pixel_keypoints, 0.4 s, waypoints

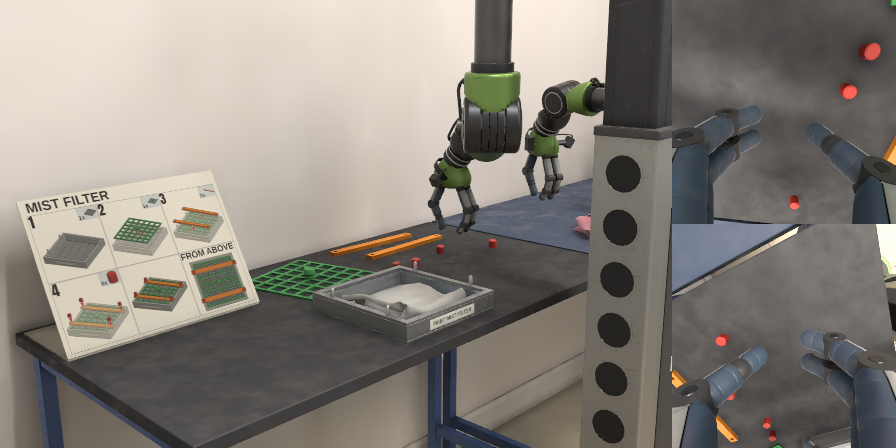R 487 -78 1937, 2 97 24, 40 21 -89, 29, tips 0 -24 145, 12 22 147, -12 22 147. L 264 1 1850, 4 97 23, -72 -14 68, 38, tips 0 28 146, 12 -27 147, -12 -27 146. Base. Camera 559, -3 -97 -24

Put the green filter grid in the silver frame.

R704375500694447502709453498t500499501i500500500m500500500 L539430489526507483554509496t500500500i500500500m500500500 B500500500
